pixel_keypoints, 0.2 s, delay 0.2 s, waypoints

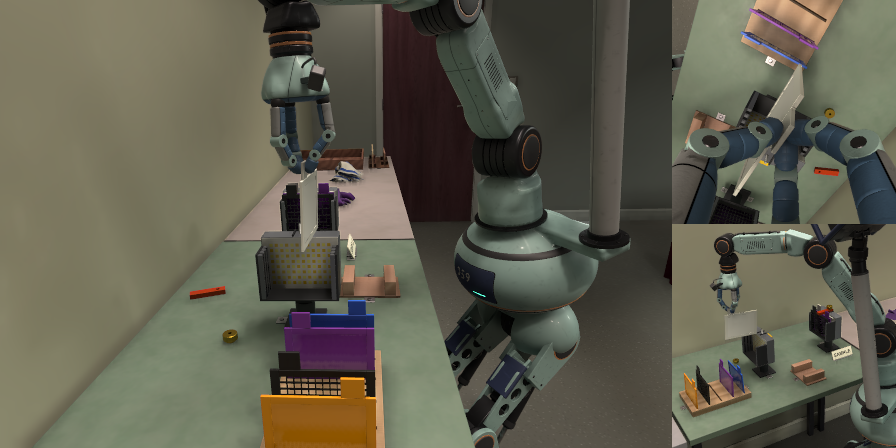R -50 -89 630, 8 96 28, -99 4 14, 2, tips 0 -9 146, 7 6 145, -7 6 145. Base. Camera 1222, -4 -95 -31

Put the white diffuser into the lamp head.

R442271599450387585445386601t500512493i488491492m513490491 B500500500
